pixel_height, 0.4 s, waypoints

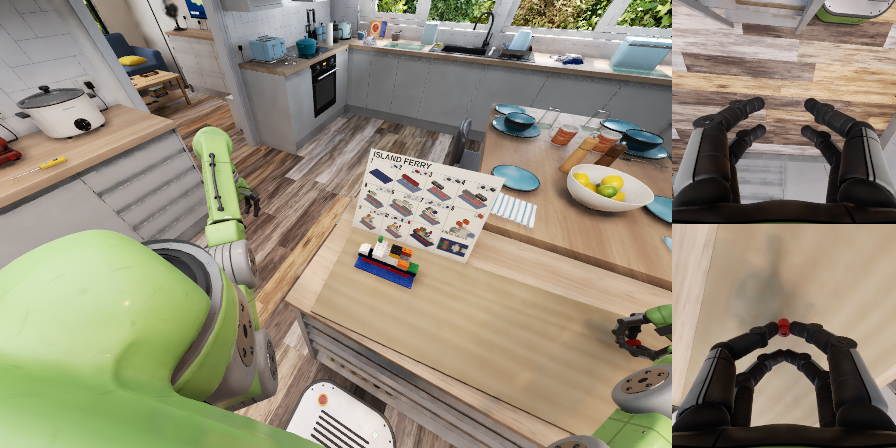R 718 602 146, 0 100 1, 11 1 -99, 9, tips 18 -12 145, 18 13 145, -18 5 145, -18 -5 145. L -296 530 496, 0 100 0, -42 0 -91, 43, tips 18 30 146, 18 -29 146, -18 -30 146, -18 30 147. Base. Camera 676, 0 75 66, 100 0 0

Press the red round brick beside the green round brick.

R597302165499495501491t500525486i500464478m500467476r500534476 L244217146500500500501t500500500i500500500m500501500r500501500 B500500500
